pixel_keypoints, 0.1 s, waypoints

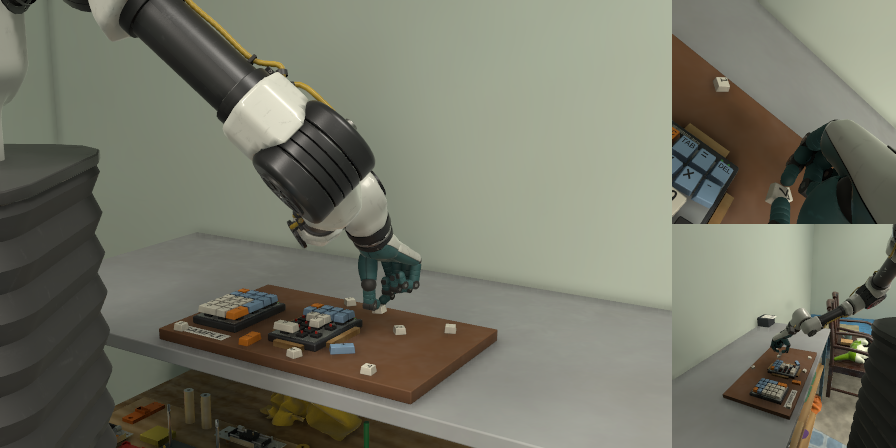R 70 129 1331, 1 97 23, 52 -20 83, 4, tips 18 31 107, 19 58 108, 6 43 72, -10 41 64, -21 39 58. Base. Camera 485, -1 -97 -22

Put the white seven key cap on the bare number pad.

R521507507520623507520617506t500500500i500498499m500500500r500500500l500500501 B500500500
